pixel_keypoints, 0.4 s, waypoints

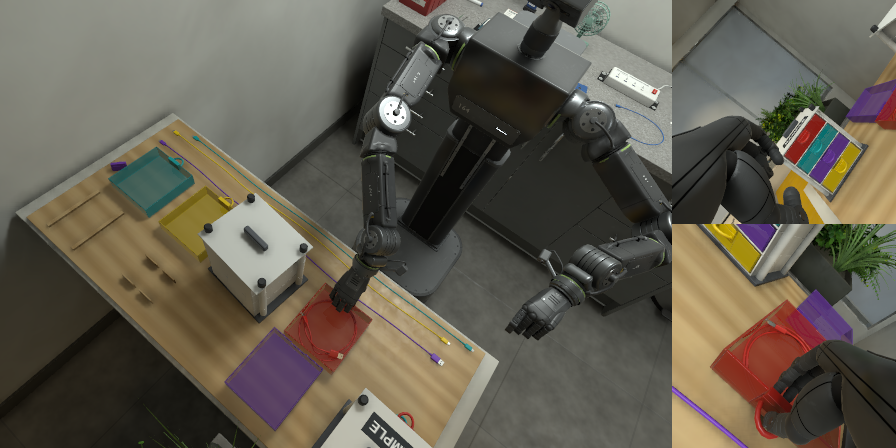R 33 198 1019, -14 50 85, -56 67 -49, 18, tips 12 24 104, 18 55 105, 3 55 105, -10 56 102, -24 57 92. L 352 213 813, -46 74 50, 68 -8 73, 15, tips 14 -20 90, 14 -59 91, 5 -37 62, -8 -34 55, -18 -33 50. Base. Camera 1010, 14 -50 -85

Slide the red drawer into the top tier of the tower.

R521590505516607506507627503t500499500i500500500m500500500r500501500l500500500 L715598500676651503668660497t500501500i500500500m500500500r500500500l500500500 B500500500
